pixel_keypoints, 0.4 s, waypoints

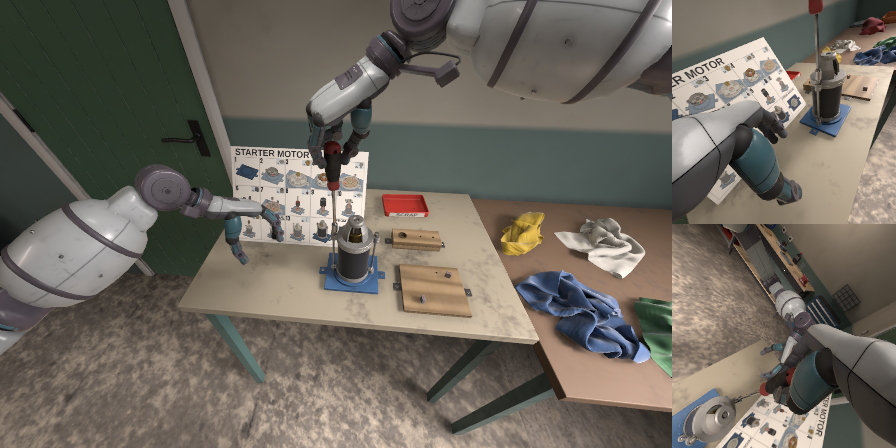R -4 -129 484, -9 58 81, -96 17 -23, 11, tips 22 37 152, 24 82 154, 9 55 79. L -197 56 647, 23 83 50, -66 52 -55, 84, tips 22 -6 153, 33 -110 155, 9 -110 154. Base. Camera 610, 0 -73 -68

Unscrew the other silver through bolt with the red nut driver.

R507312521501402509493405505t506541482i507458481m500500501 L405471502406549498441513505t500500500i500500500m500500500 B500500500
